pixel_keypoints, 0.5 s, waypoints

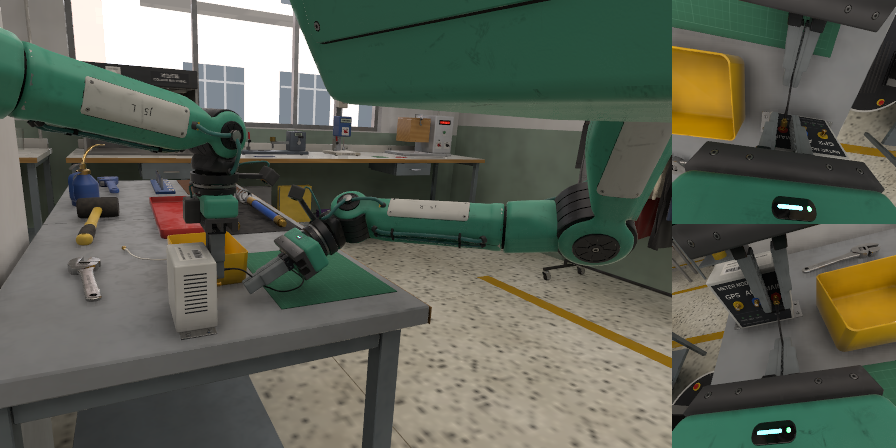R -139 99 719, -81 53 -25, -42 -21 88, 1. L -190 69 686, -6 97 24, 43 24 -87, 18. Base. Camera 296, 5 -97 -23

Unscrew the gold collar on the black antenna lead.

R475529500417590503415586497 L371460601381560518379565494 B500500500
